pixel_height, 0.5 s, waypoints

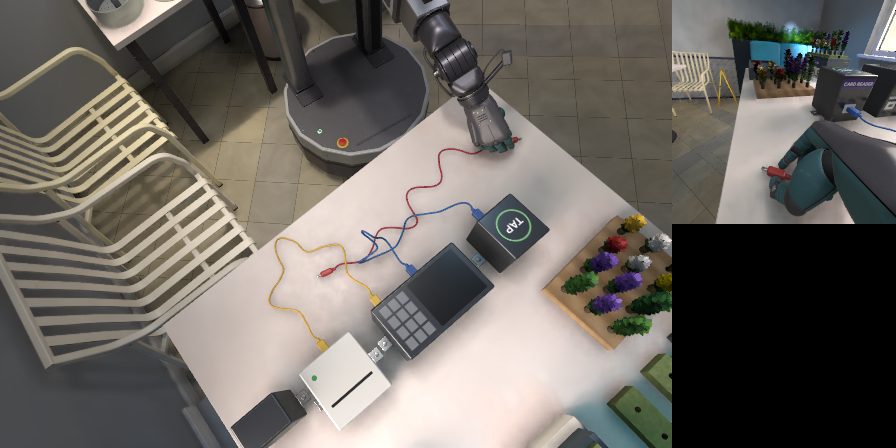R 302 894 505, 54 84 6, 12 0 -99, 0, tips 17 34 121, 16 64 122, 6 36 86, -9 31 78, -18 32 69. Base. Camera 906, -10 94 33, 99 10 0

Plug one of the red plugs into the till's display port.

R507138012500500500512t496490502i499504500m500500502r500500501l501501502
